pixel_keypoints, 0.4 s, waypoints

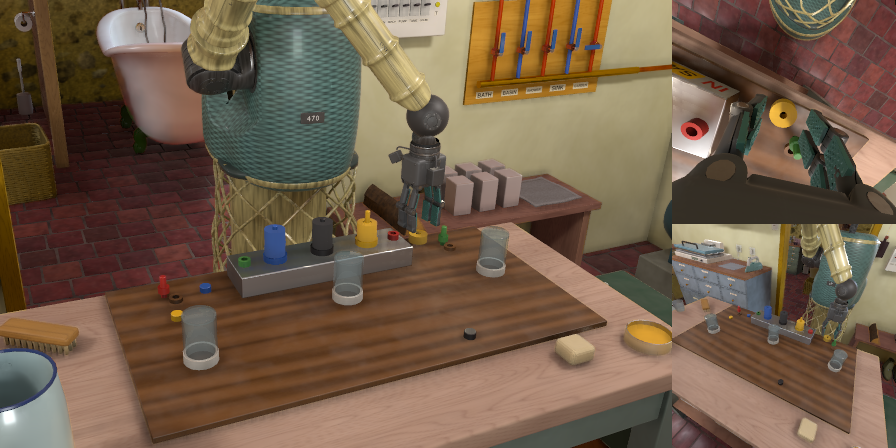R 181 -12 1612, -3 91 42, 83 -22 51, 54. Camera 731, 3 -91 -42

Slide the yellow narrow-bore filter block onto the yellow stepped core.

R585433509567515508594504508
